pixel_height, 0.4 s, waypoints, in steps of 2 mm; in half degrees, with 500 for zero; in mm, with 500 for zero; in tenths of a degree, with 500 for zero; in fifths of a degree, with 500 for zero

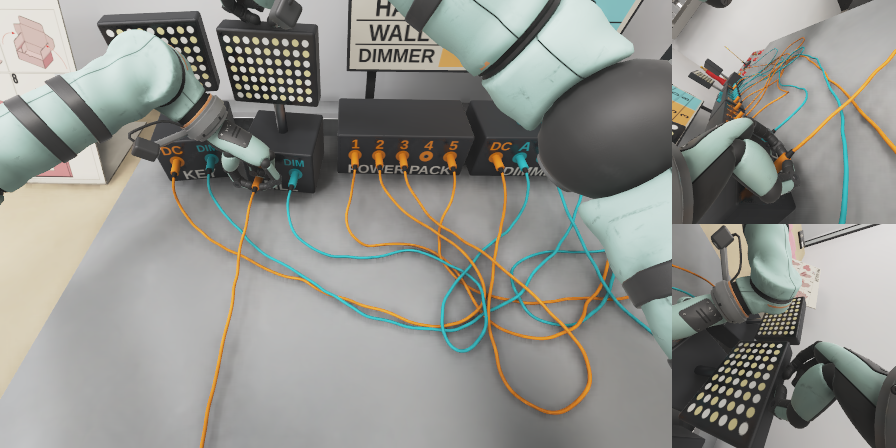R -85 166 444, 21 82 53, -93 -1 37, 3, tips 14 28 88, 15 51 89, 5 36 61. L -122 369 356, 0 100 1, -100 0 9, 0, tips 15 -29 89, 16 -47 90, 6 -37 53. Base. Head 0 34. Camera 1204, 0 79 61, 100 0 0

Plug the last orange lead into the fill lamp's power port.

R269028517500500499504t500498501i499503503m500500500 L259184418500502499499t503482490i504518485m500500500 E499499
